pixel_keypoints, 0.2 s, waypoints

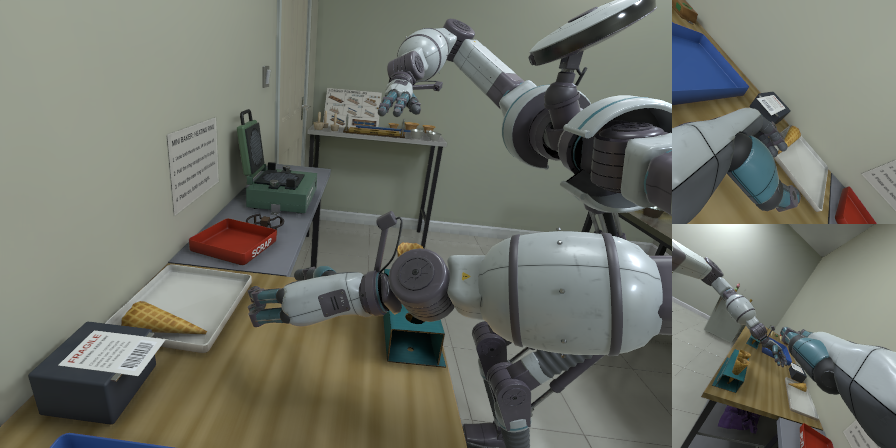R 147 -222 1010, -20 98 0, -25 -5 -97, 35, tips 72 128 92, 38 177 119, 6 190 126. L -94 107 678, -54 0 84, 79 -35 50, 64, tips 21 -16 154, 30 -100 155, 6 -100 155. Base. Camera 494, 7 -92 -39

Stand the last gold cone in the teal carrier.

R565300500557373500555365500t500500500i500500500m500500500 L460592511446571509403606498t500499500i500499500 B500500500
